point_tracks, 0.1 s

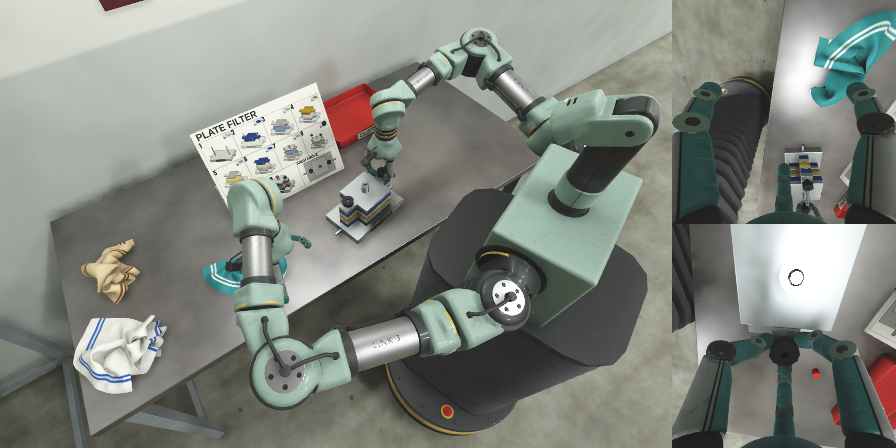R 141 -157 1055, 5 56 82, -36 -76 54, 27, tips 0 -21 146, 19 10 147, -18 11 147. L -129 96 798, 5 57 82, -95 -22 21, 142, tips 0 82 147, 71 -41 147, -71 -41 147. Base. Camera 913, -5 -57 -82
0: (383.8, 141.4, 0.956)
1: (384.7, 176.7, 1.042)
2: (378.1, 166.2, 1.068)
3: (0.000, -0.021, 0.146)
4: (0.019, 0.010, 0.147)
5: (-0.018, 0.011, 0.147)
10: (268.0, 236.7, 0.699)
11: (247.1, 256.3, 0.815)
12: (312.1, 273.3, 0.781)
13: (0.000, 0.082, 0.147)
14: (0.071, -0.041, 0.147)
15: (-0.071, -0.041, 0.147)
base: (0.000, 0.000, 0.000)

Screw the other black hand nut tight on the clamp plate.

0: (383.7, 141.9, 0.958)
1: (380.7, 175.7, 1.048)
2: (381.7, 167.9, 1.066)
3: (0.000, -0.006, 0.140)
4: (0.000, 0.001, 0.138)
5: (-0.002, -0.001, 0.138)
10: (268.0, 236.7, 0.700)
11: (247.1, 256.3, 0.815)
12: (312.1, 273.2, 0.781)
base: (0.000, 0.000, -0.001)
